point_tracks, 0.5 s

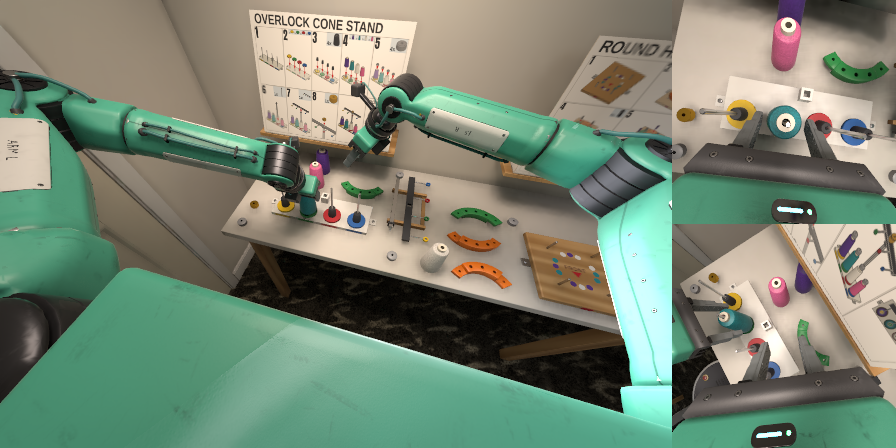R 49 -186 625, -38 30 88, 59 -65 48, 42. L -90 -87 670, 12 16 98, 96 22 -15, 62. Base. Camera 588, 0 -58 -81
0: (375.5, 127.7, 0.520)
1: (346.1, 162.3, 0.611)
2: (358.4, 150.9, 0.640)
10: (292.6, 180.0, 0.552)
11: (318.0, 196.7, 0.663)
12: (292.0, 191.3, 0.676)
base: (0.000, 0.000, 0.000)

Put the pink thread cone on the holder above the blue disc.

0: (360.8, 128.5, 0.535)
1: (334.9, 160.0, 0.631)
2: (349.9, 150.4, 0.657)
10: (275.5, 171.7, 0.496)
11: (306.3, 191.3, 0.607)
12: (278.3, 185.5, 0.620)
